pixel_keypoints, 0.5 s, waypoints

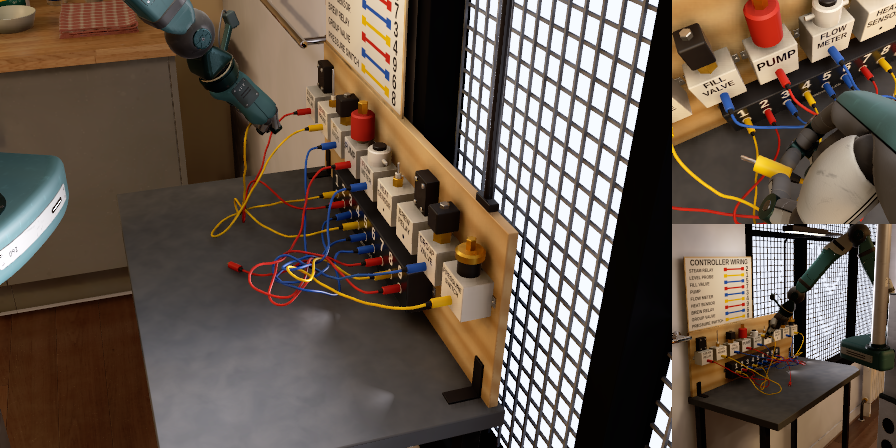R -141 -179 1456, -9 26 96, 79 60 -9, 0, tips 18 37 105, 18 58 107, 7 45 63. Base. Camera 808, 0 -87 -50

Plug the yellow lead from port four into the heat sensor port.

R456396401472426410476442406t501517489i503484490m500500500 B500500500
